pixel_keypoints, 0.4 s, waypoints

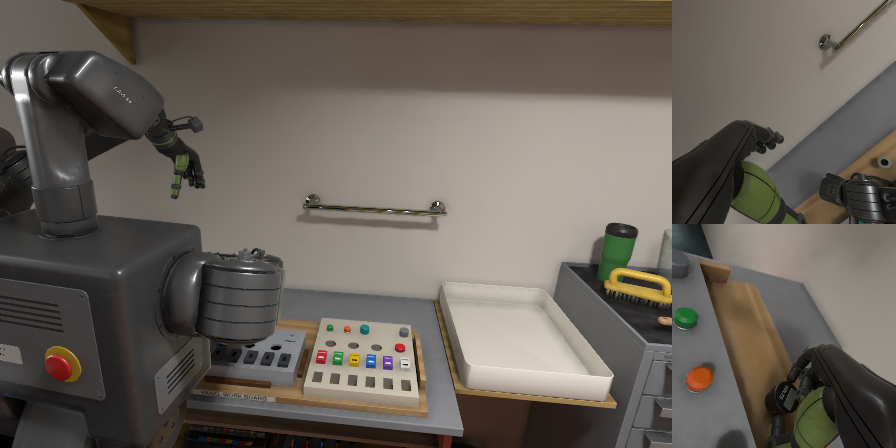R -415 271 1210, -2 95 31, -56 -27 79, 26, tips 16 18 107, 17 75 108, 6 44 74, -10 40 66, -22 39 59. L -374 -89 1052, -3 95 31, -22 30 -93, 96, tips 15 12 123, 21 -106 124, 4 -106 125, -13 -107 122, -28 -104 102. Base. Camera 681, 3 -95 -31

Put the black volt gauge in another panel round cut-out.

R354581501360641503356632498t501503499i501498500m500500500r500500500l501500500 L349375500339454500364439500 B500500500
